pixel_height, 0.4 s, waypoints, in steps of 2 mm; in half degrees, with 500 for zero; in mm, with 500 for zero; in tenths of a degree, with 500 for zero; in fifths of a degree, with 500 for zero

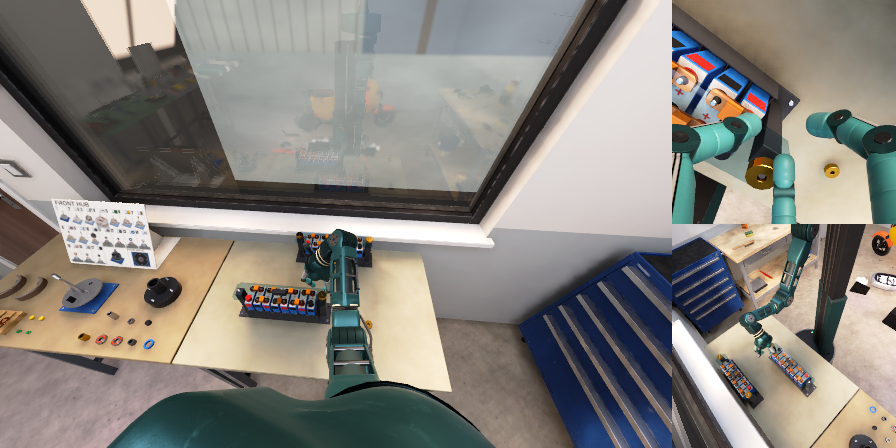R -51 722 402, 0 100 1, 100 0 6, 36, tips 0 -29 152, 25 15 152, -18 11 150. Base. Head 34 46. Camera 1730, 0 72 70, 100 0 0

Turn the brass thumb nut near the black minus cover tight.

R321289503499500500512t500501500i500500500m485508504 B499500500
